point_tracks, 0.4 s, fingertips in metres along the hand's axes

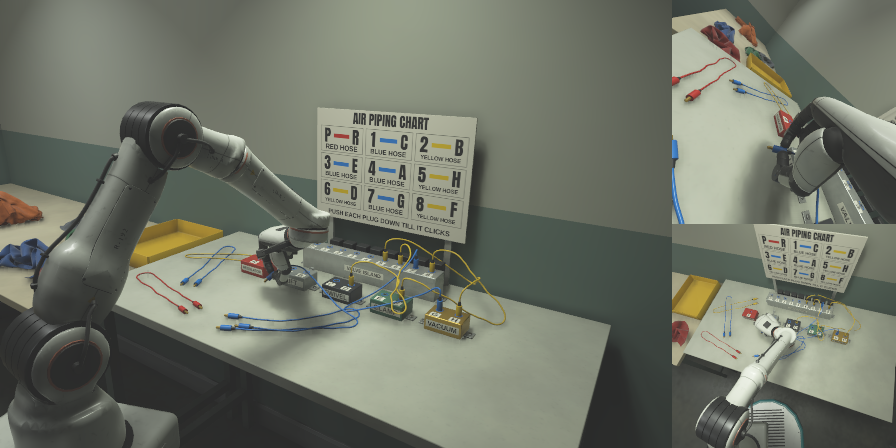R -166 140 1336, -8 80 60, -51 -55 66, 0, tips 25 51 154, 27 78 156, 9 64 89, -14 62 79, -32 60 72. Base. Camera 596, 1 -95 -30
0: (273.7, 240.2, 1.264)
1: (274.9, 277.0, 1.329)
2: (271.7, 272.4, 1.342)
3 thumb: (0.025, 0.051, 0.154)
4 index: (0.027, 0.078, 0.156)
5 middle: (0.009, 0.064, 0.089)
6 ring: (-0.014, 0.062, 0.079)
7 little: (-0.032, 0.060, 0.072)
base: (0.000, 0.000, 0.000)

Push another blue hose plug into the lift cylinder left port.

0: (271.9, 235.9, 1.279)
1: (284.4, 262.8, 1.368)
2: (279.2, 259.2, 1.378)
3 thumb: (0.027, 0.068, 0.146)
4 index: (0.029, 0.064, 0.148)
5 middle: (0.009, 0.063, 0.089)
6 ring: (-0.014, 0.062, 0.078)
7 little: (-0.031, 0.060, 0.072)
